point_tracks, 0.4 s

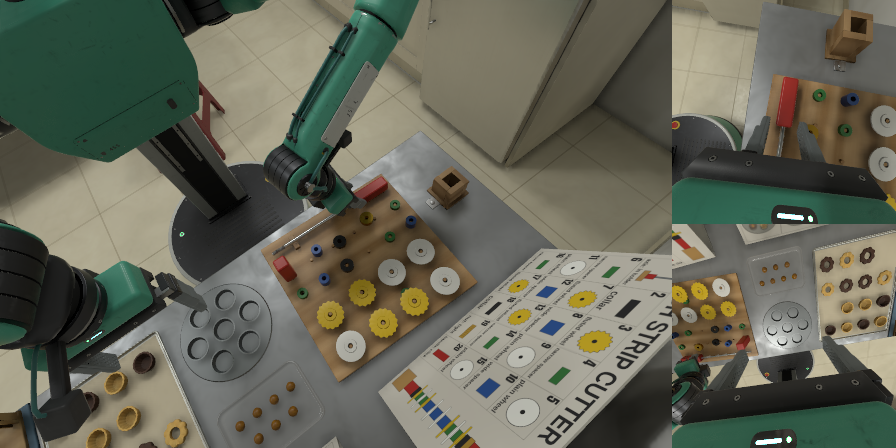R -222 131 427, 13 43 90, -81 56 -15, 110. L 37 -61 745, 52 11 85, 54 72 -42, 40. Camera 1457, -13 -43 -90
0: (74.9, 310.8, 0.320)
1: (199.2, 298.9, 0.437)
2: (104.0, 364.2, 0.417)
10: (320.9, 182.6, 0.644)
11: (360.4, 204.0, 0.732)
12: (344.4, 184.4, 0.758)

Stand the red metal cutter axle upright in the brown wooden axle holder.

0: (75.9, 310.6, 0.320)
1: (199.9, 298.8, 0.437)
2: (104.7, 364.1, 0.417)
10: (330.3, 185.2, 0.668)
11: (367.9, 205.4, 0.756)
12: (352.2, 186.4, 0.782)
